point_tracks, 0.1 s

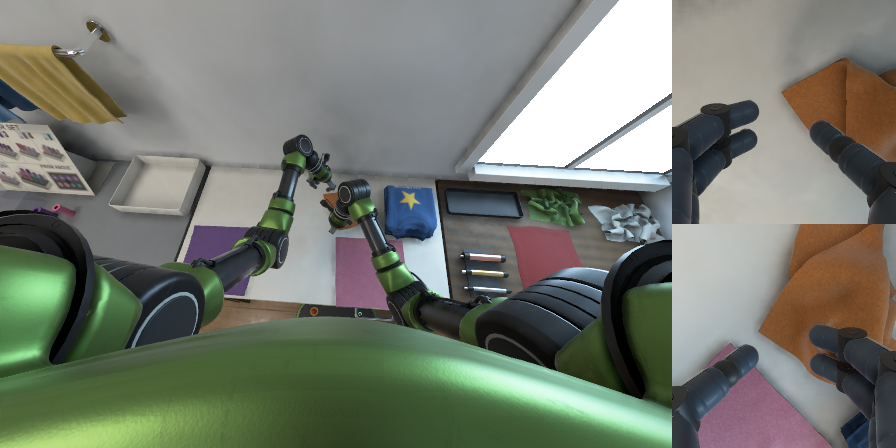R 17 -13 874, 2 10 99, 57 -82 7, 36, tips 0 -27 146, 12 26 147, -12 26 147. L -58 -156 939, 1 27 96, 90 41 -13, 36, tips 0 27 146, 12 -26 147, -12 -26 147. Base. Head 3 66. Camera 1665, 0 -41 -91
0: (339.3, 215.7, 0.755)
1: (335.2, 225.6, 0.872)
2: (343.3, 213.9, 0.876)
3: (0.000, -0.027, 0.146)
4: (0.012, 0.026, 0.147)
5: (-0.012, 0.026, 0.147)
10: (318.8, 171.6, 0.824)
11: (327.1, 188.3, 0.936)
12: (315.1, 183.1, 0.943)
13: (0.000, 0.027, 0.146)
14: (0.012, -0.026, 0.147)
15: (-0.012, -0.026, 0.147)
base: (0.000, 0.000, 0.000)
head: (0.049, 1.151)

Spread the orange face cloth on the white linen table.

0: (339.5, 215.3, 0.759)
1: (335.4, 225.8, 0.876)
2: (343.5, 214.1, 0.880)
3: (0.000, -0.027, 0.145)
10: (319.4, 171.8, 0.827)
11: (327.6, 188.7, 0.938)
12: (315.6, 183.5, 0.946)
15: (-0.012, -0.027, 0.147)
